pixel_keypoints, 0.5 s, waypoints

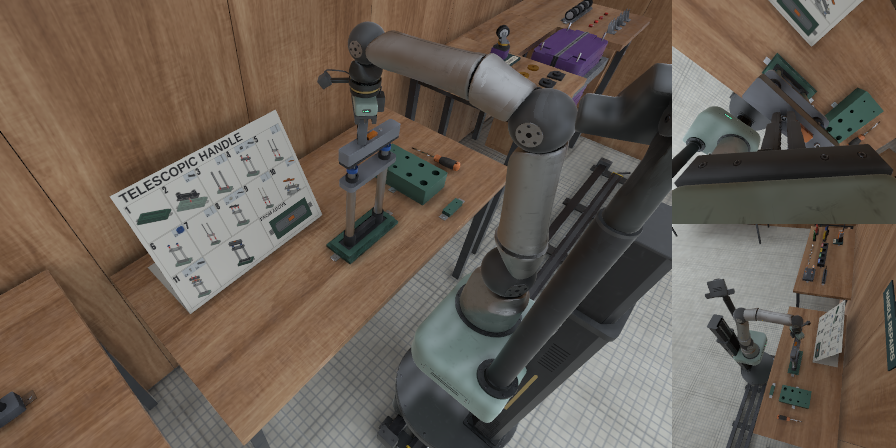R 61 -206 954, 0 67 74, -5 -74 67, 7. Base. Camera 1633, 0 -67 -74

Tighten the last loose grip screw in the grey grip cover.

R526301500521372506528368494 B500500500
